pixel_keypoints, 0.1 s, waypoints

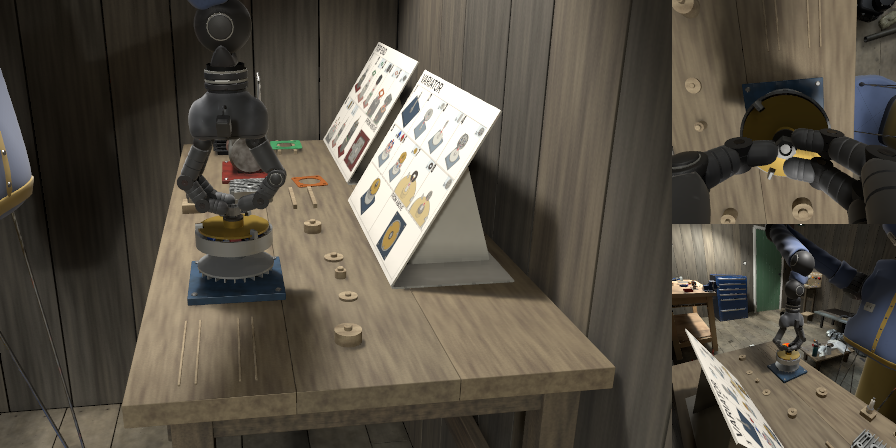R -150 -21 1060, 1 94 34, -100 1 1, 8, tips 0 -17 159, 15 16 160, -15 10 159. Base. Camera 456, 0 -94 -34

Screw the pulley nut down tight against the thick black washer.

R392359497402481493393477503t500506497i500495498m500498499 B500500499
